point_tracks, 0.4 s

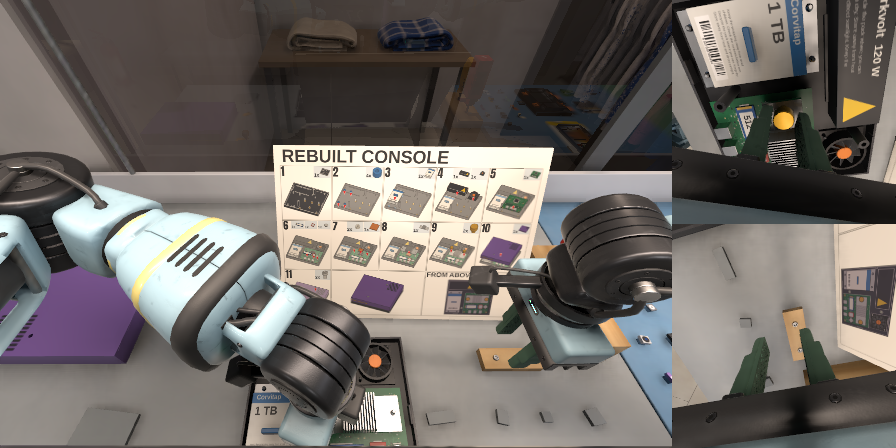R 238 161 407, 0 67 74, -2 -74 67, 34. L -15 249 405, 0 67 74, 35 -69 63, 25. Base. Head 0 47. Camera 521, 0 -68 -74
0: (561.5, 299.3, 0.318)
1: (520.8, 363.7, 0.389)
2: (504.3, 323.4, 0.425)
10: (320.5, 383.3, 0.316)
11: (329.8, 391.0, 0.419)
12: (317.3, 427.5, 0.391)
base: (0.000, 0.000, 0.000)
head: (0.001, 0.829)

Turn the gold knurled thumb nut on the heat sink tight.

10: (320.6, 383.1, 0.316)
11: (314.9, 392.8, 0.417)
12: (333.1, 425.1, 0.392)
